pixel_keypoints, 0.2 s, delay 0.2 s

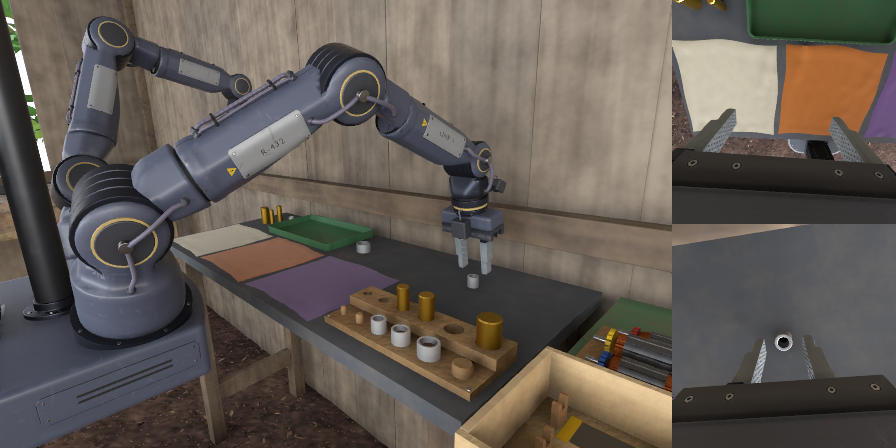R 287 83 814, 19 91 36, 61 17 -77, 43. L -264 -163 1148, 6 96 26, 62 17 -77, 110. Base. Camera 359, -6 -96 -26

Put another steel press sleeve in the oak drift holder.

R632480500623554501650566501 L405353500
